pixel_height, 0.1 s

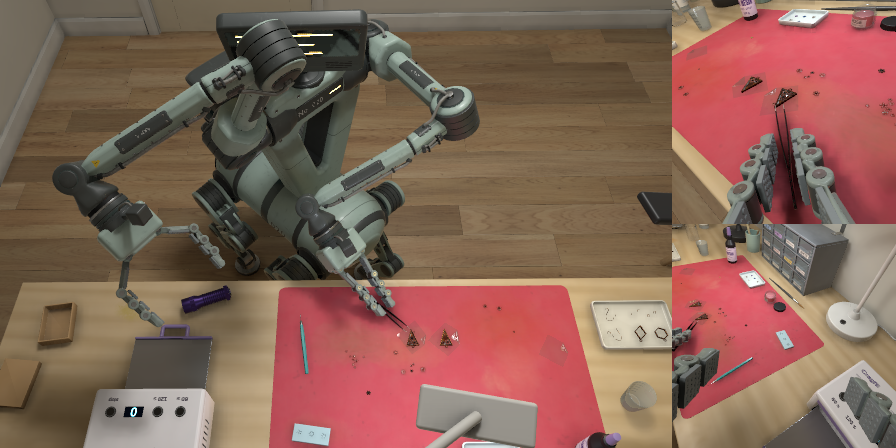R -237 770 386, 64 59 -50, -65 6 -76, 116. L 76 1003 481, 59 54 -60, -71 0 -70, 16. Camera 1025, -1 83 56, 100 2 0

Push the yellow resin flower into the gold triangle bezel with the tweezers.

L380302023500500500493
